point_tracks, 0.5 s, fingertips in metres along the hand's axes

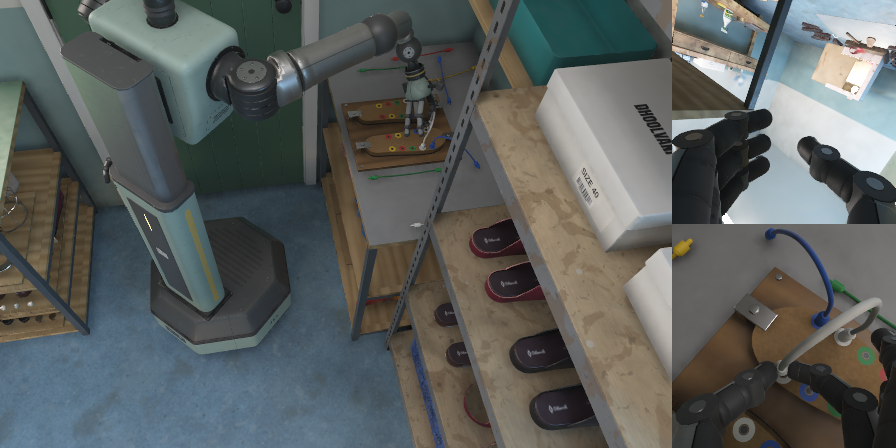R 294 -328 1695, 33 82 46, -64 56 -53, 5, tips 0 -14 143, 23 78 145, 0 9 144, -23 89 140. L -738 -147 1766, -49 75 -43, 83 56 4, 22, tips 0 21 145, 23 -19 147, 0 -19 147, -23 -19 147. Base. Camera 2089, 4 -54 -84
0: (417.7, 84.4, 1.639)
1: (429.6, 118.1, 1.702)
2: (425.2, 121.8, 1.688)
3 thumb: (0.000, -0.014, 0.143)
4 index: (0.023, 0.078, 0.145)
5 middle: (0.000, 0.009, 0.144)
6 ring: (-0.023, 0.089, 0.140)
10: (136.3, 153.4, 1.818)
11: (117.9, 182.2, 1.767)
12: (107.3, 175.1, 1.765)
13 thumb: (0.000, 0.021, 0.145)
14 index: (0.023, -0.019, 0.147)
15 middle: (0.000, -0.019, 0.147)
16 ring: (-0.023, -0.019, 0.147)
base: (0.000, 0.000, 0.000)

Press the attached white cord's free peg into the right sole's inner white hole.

0: (415.3, 86.4, 1.648)
1: (426.8, 120.2, 1.709)
2: (423.4, 123.1, 1.698)
3 thumb: (0.000, 0.008, 0.131)
5 middle: (0.000, -0.022, 0.124)
10: (136.2, 153.5, 1.818)
11: (117.8, 182.3, 1.767)
12: (107.2, 175.1, 1.765)
14 index: (0.023, -0.018, 0.147)
15 middle: (0.000, -0.018, 0.147)
16 ring: (-0.023, -0.018, 0.147)
